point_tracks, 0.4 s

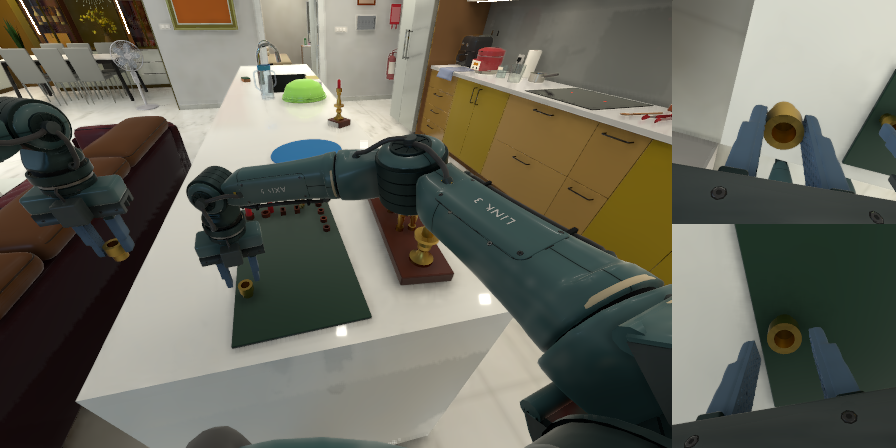R -193 110 549, 0 79 62, 95 -20 25, 42. L -387 38 463, 0 78 62, 95 -19 24, 29. Base. Head -22 38. Camera 489, 0 -79 -62
0: (227.1, 231.9, 0.475)
1: (225.9, 280.2, 0.541)
2: (257.1, 272.6, 0.557)
10: (71.0, 184.9, 0.389)
11: (129.4, 242.0, 0.469)
12: (97.0, 247.9, 0.457)
base: (0.000, 0.000, 0.000)
head: (-0.383, 0.664)

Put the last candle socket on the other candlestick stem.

0: (230.7, 241.3, 0.489)
1: (229.1, 287.4, 0.555)
2: (259.5, 279.6, 0.571)
10: (71.3, 184.6, 0.389)
11: (120.2, 243.4, 0.466)
12: (106.9, 245.9, 0.461)
